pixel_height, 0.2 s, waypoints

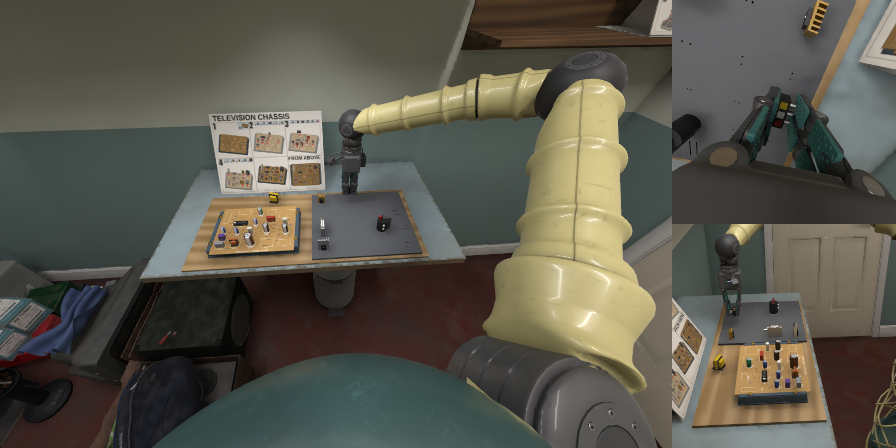R 47 545 716, -1 100 0, -8 0 100, 21. Camera 628, 0 72 70, 100 0 0

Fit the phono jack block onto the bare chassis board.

R334186093500500500479
